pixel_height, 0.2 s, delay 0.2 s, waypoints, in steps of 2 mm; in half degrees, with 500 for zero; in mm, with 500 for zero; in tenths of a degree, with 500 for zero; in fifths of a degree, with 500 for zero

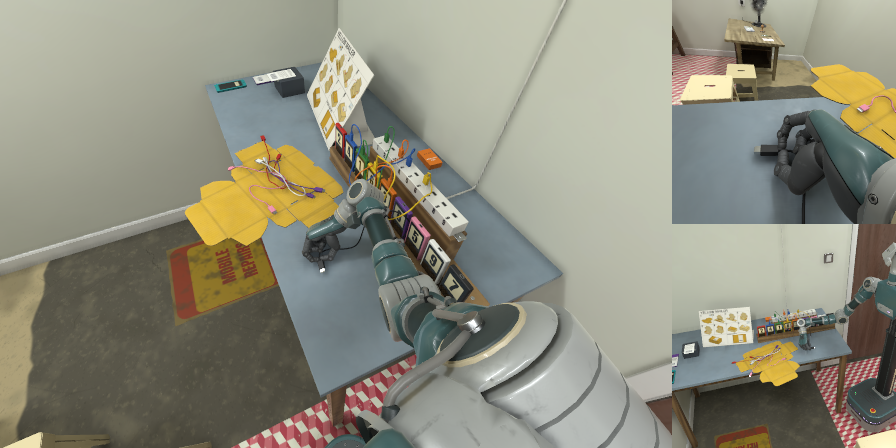R -47 714 456, -7 90 -43, -99 -1 15, 0, tips 18 37 105, 25 51 107, 6 43 69, -10 40 61, -21 40 55. Base. Head -39 50. Camera 1509, 0 77 64, 100 0 0

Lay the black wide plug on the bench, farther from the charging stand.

R314262401500500500501t501516491i497487491m500500497r500501497l500501497 B500501499
